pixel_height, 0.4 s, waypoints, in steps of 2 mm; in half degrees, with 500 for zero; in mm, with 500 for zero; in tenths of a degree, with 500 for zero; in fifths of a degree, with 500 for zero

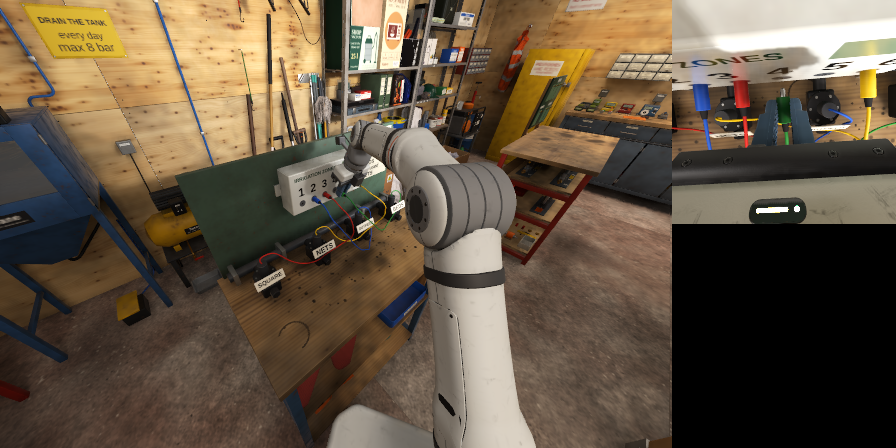R 19 379 667, -27 91 32, 76 0 65, 13. Base. Head 18 38. Camera 1482, 0 61 79, 100 0 0

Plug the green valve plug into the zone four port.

R338189552499500500487 B500500500
